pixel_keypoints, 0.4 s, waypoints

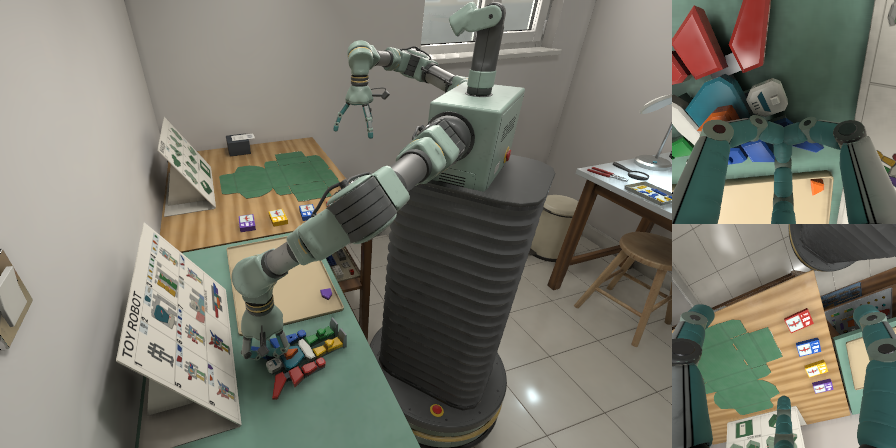R 82 -344 1359, 1 85 53, -55 45 -70, 142, tips 0 -82 147, 71 41 147, -71 41 147. L -162 304 891, 0 85 53, -75 35 -56, 0, tips 0 6 131, 6 -3 131, -5 -4 131. Base. Camera 748, -1 -84 -54

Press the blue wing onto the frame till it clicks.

R521304499532347499509365499 L425634497424697492437684503t500483487i478513479m523515478 B500500500
